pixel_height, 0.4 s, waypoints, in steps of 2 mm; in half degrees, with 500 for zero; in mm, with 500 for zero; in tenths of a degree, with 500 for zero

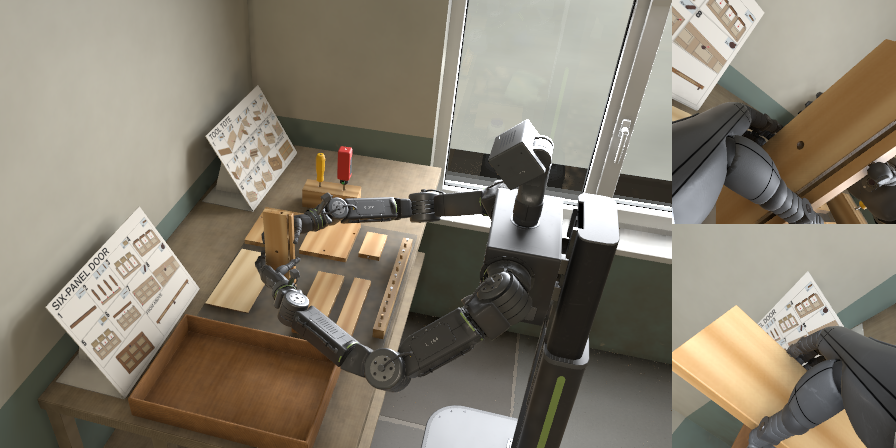R -132 1092 1449, -27 1 -96, -96 0 27, 75, tips 12 -3 105, 18 85 105, 3 84 106, -11 84 103, -24 80 90. L -136 1152 1439, 27 1 96, 96 -3 -27, 81, tips 13 10 103, 18 -89 104, 3 -90 105, -11 -90 102, -24 -88 86. Base. Camera 2134, 1 58 81, 100 -2 0

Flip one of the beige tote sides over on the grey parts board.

R280237521500500500485t502558488i499463499m501481498r500489501l500500500 L279257491500500500482t501471503i499517503m500511500r500509500l500506503 B500500500
